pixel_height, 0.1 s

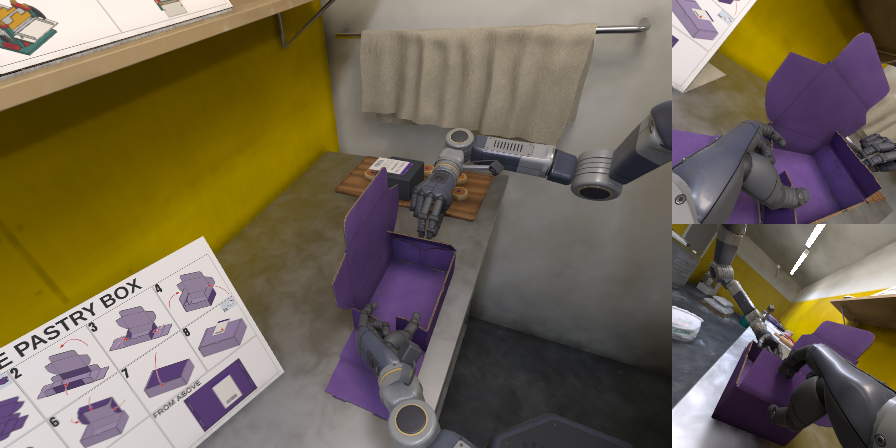R 147 536 636, -31 82 -48, -44 -57 -69, 48, tips 15 15 124, 23 78 125, 6 78 126, -10 40 66, -22 39 60. L 39 578 451, 45 24 86, 89 -3 -46, 47, tips 22 -3 125, 18 -88 126, 6 -43 73, -10 -41 65, -21 -39 59. Base. Camera 640, -7 61 79, 99 12 0

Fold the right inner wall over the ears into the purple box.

R427241086502500499496t500505500i500498500m500497499r500500499l500500500 L390316055500499499501t493499500i497499499m500499500r500500500l501500500 B500500500
